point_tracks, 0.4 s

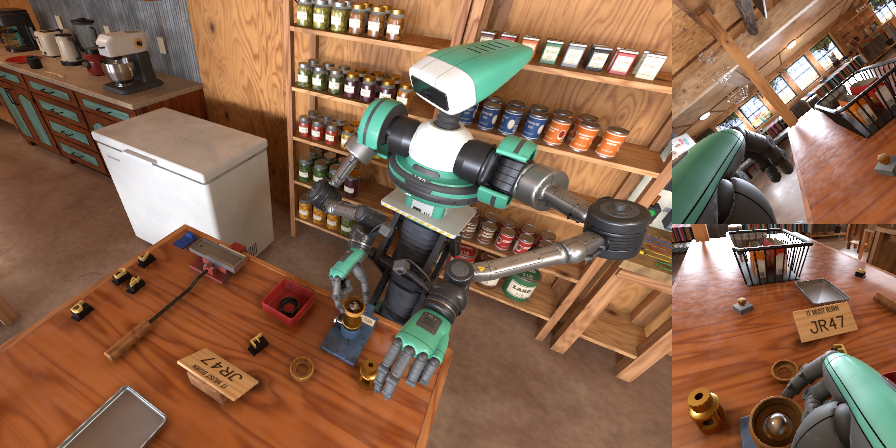R 42 198 824, 22 97 10, -90 24 -37, 33, tips 16 13 124, 14 78 125, 6 45 63, -10 43 55, -22 42 51. L 92 266 561, -39 91 13, 46 7 89, 46, tips 15 -16 124, 24 -77 125, 6 -77 125, -10 -40 66, -22 -39 59. Base. Camera 794, 6 -78 -62
0: (341.7, 256.5, 0.813)
1: (361.4, 299.5, 0.834)
2: (342.6, 306.5, 0.814)
3: (0.016, 0.013, 0.124)
4: (0.014, 0.078, 0.125)
5: (0.006, 0.045, 0.063)
6: (-0.010, 0.043, 0.055)
7: (-0.022, 0.042, 0.051)
10: (419.4, 318.3, 0.545)
11: (395.2, 374.0, 0.590)
12: (383.0, 387.8, 0.532)
13: (0.015, -0.016, 0.124)
14: (0.024, -0.077, 0.125)
15: (0.006, -0.077, 0.125)
16: (-0.010, -0.040, 0.066)
17: (-0.022, -0.039, 0.059)
base: (0.000, 0.000, 0.000)

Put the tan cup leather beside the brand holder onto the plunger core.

0: (341.2, 259.5, 0.819)
1: (358.2, 303.1, 0.838)
2: (344.7, 308.2, 0.823)
3: (0.016, 0.022, 0.123)
4: (0.015, 0.069, 0.124)
5: (0.007, 0.045, 0.063)
7: (-0.021, 0.042, 0.051)
10: (419.5, 318.5, 0.545)
11: (395.2, 374.2, 0.590)
12: (383.1, 387.9, 0.532)
16: (-0.010, -0.040, 0.065)
